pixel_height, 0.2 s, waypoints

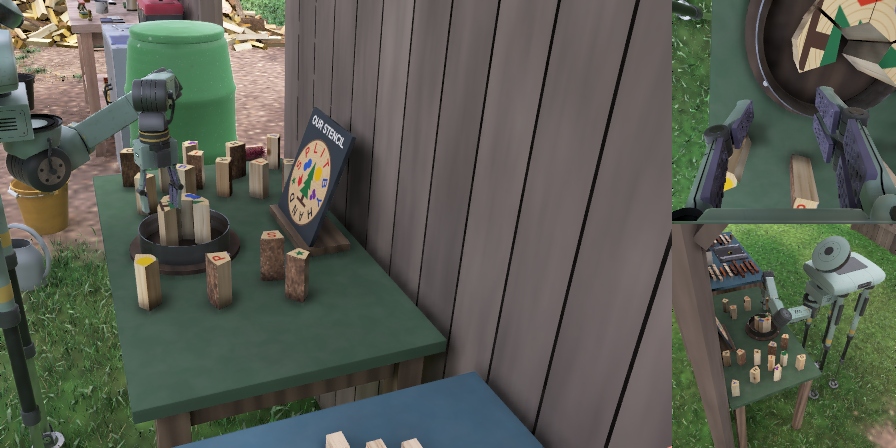R -374 611 1318, 0 100 0, 81 0 58, 58. Base. Camera 775, 2 44 90, 100 -4 0

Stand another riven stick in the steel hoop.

R153210164499492500500 B500500500
